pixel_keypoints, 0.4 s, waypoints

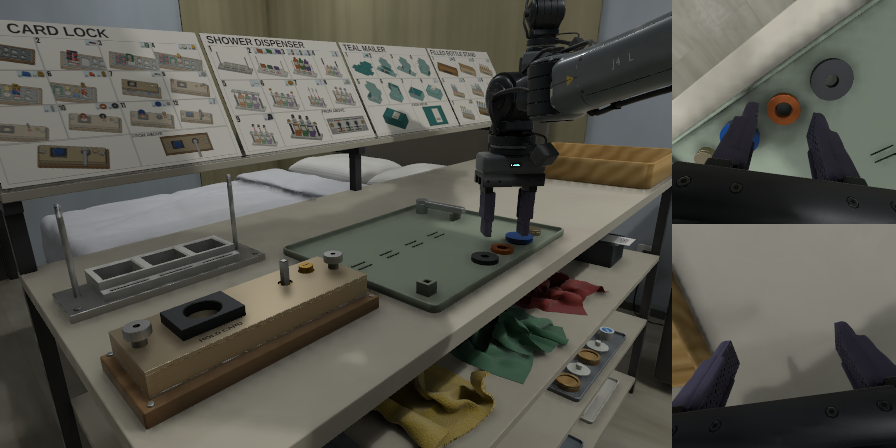R 495 -293 1074, 3 96 29, -73 22 -65, 94. L 279 5 719, 3 96 29, -100 2 4, 49. Base. Camera 271, -3 -96 -29

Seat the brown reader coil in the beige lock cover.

R703245500 L670420513643526513685526513 B500500500
